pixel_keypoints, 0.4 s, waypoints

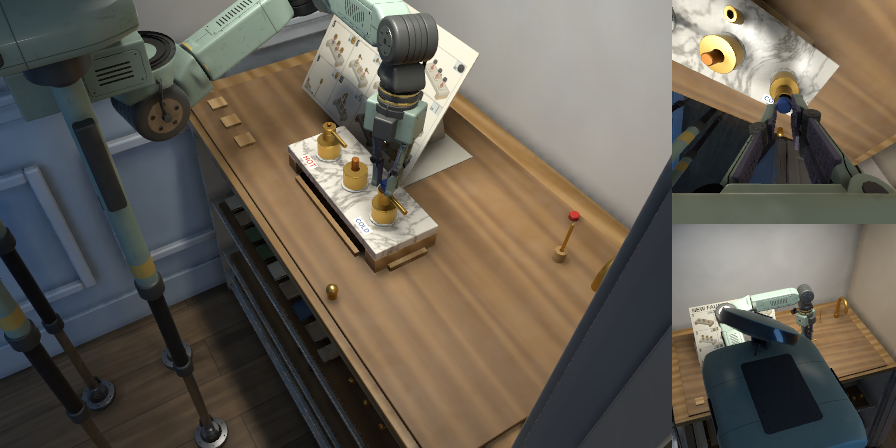R 85 -78 989, -7 76 64, 86 37 -34, 18. Base. Camera 838, 0 -68 -73

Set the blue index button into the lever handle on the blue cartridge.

R558344507542433504553438510
